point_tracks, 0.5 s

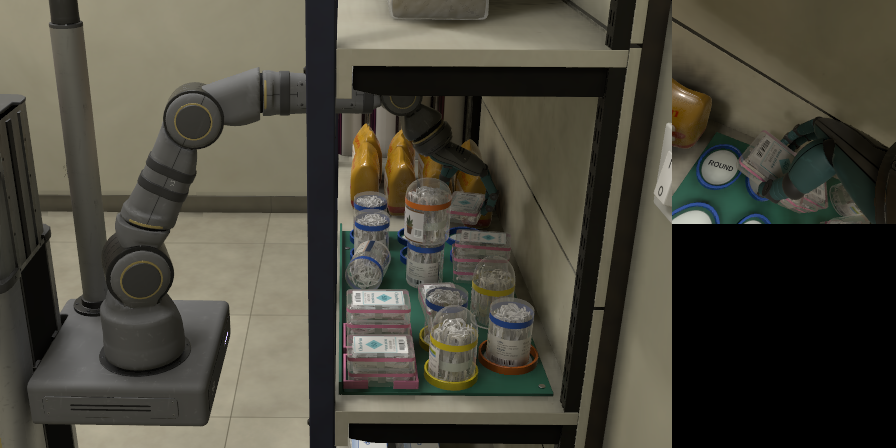R 211 -34 1423, 5 84 54, 94 14 -31, 49, tips 13 7 105, 18 69 105, 4 70 105. Base. Camera 631, 0 -92 -40
0: (467.2, 135.9, 1.359)
1: (444.2, 199.3, 1.434)
2: (486.5, 205.0, 1.413)
3: (0.013, 0.007, 0.105)
4: (0.018, 0.069, 0.105)
5: (0.004, 0.070, 0.105)
base: (0.000, 0.000, 0.000)

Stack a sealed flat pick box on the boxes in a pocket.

0: (486.5, 134.8, 1.240)
1: (472.6, 203.6, 1.317)
2: (504.4, 212.8, 1.284)
3: (0.015, 0.021, 0.103)
4: (0.018, 0.060, 0.104)
5: (0.004, 0.064, 0.105)
